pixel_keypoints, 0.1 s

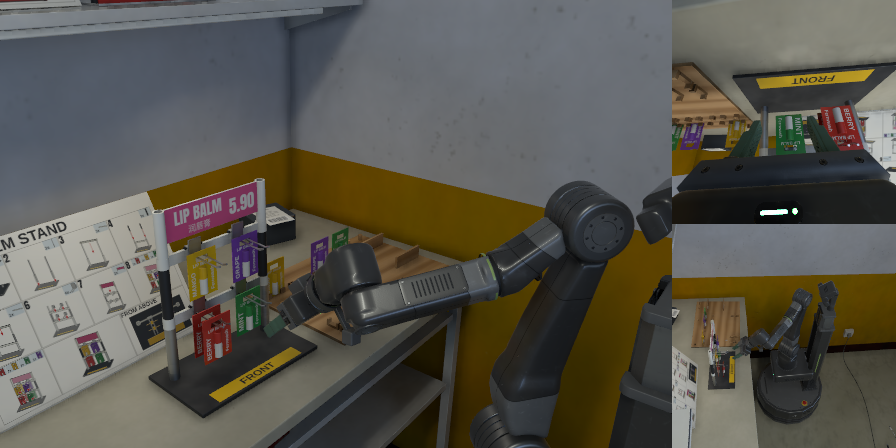R -91 177 1150, -53 47 71, -66 29 -69, 65. Base. Camera 708, 1 -92 -38

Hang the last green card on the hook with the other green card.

R495588540478614537446640539 B500500500
